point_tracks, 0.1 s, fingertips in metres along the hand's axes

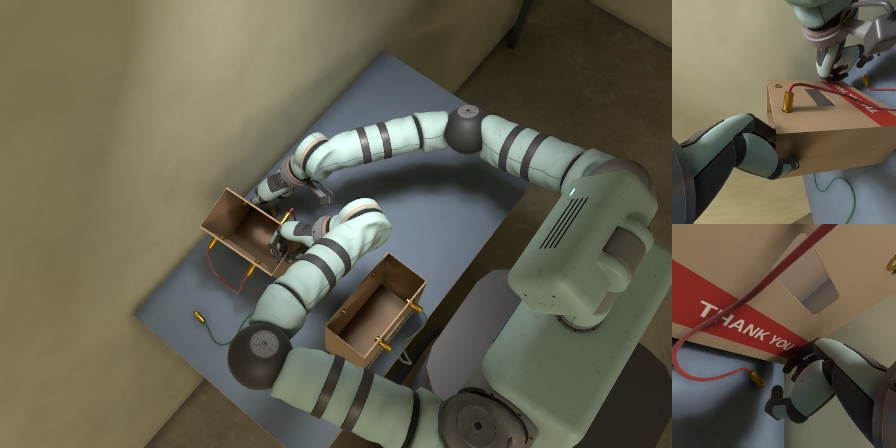R -134 -53 1393, -7 20 98, -96 27 -12, 12, tips 14 22 91, 15 56 91, 5 37 62. L -93 60 1205, -33 63 70, 88 48 -2, 0, tips 13 -32 104, 18 -42 104, 3 -45 106. Base. Camera 1310, 0 -39 -92
0: (270.3, 183.4, 1.276)
1: (279.3, 196.2, 1.395)
2: (264.9, 200.1, 1.391)
3 thumb: (0.014, 0.022, 0.091)
4 index: (0.015, 0.056, 0.091)
5 middle: (0.005, 0.037, 0.062)
10: (304.0, 213.6, 1.121)
11: (289.4, 257.9, 1.205)
12: (279.9, 252.7, 1.205)
13 thumb: (0.013, -0.032, 0.104)
14 index: (0.018, -0.042, 0.104)
15 middle: (0.003, -0.045, 0.106)
base: (0.000, 0.000, 0.000)

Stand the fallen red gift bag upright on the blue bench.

0: (270.1, 183.3, 1.276)
1: (279.1, 196.1, 1.396)
2: (264.6, 200.1, 1.392)
4 index: (0.015, 0.057, 0.091)
5 middle: (0.005, 0.037, 0.063)
10: (306.6, 215.4, 1.116)
11: (288.6, 258.0, 1.200)
12: (279.1, 252.8, 1.199)
13 thumb: (0.017, -0.045, 0.099)
14 index: (0.016, -0.030, 0.098)
15 middle: (0.004, -0.042, 0.105)
